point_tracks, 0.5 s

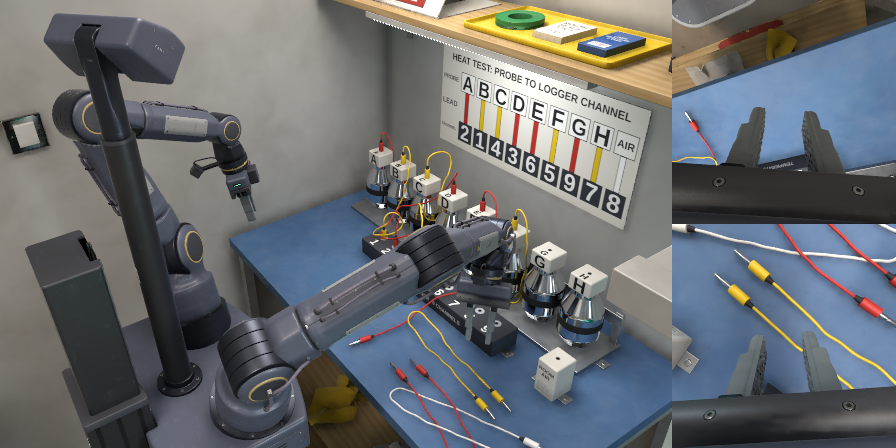R 304 240 1326, -10 99 14, -95 -13 30, 31. L -205 -30 1498, 22 81 54, -13 -52 84, 31. Base. Camera 1030, -5 -84 -54
0: (484.7, 280.5, 1.309)
1: (489.4, 337.4, 1.318)
2: (465.5, 333.0, 1.333)
10: (234.7, 167.7, 1.434)
11: (249.9, 205.1, 1.520)
12: (250.2, 215.9, 1.477)
base: (0.000, 0.000, 0.000)

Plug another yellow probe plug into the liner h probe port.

0: (488.4, 301.8, 1.262)
1: (506.1, 356.6, 1.278)
2: (482.9, 360.9, 1.271)
10: (234.6, 167.6, 1.433)
11: (249.9, 205.0, 1.520)
12: (250.2, 215.8, 1.476)
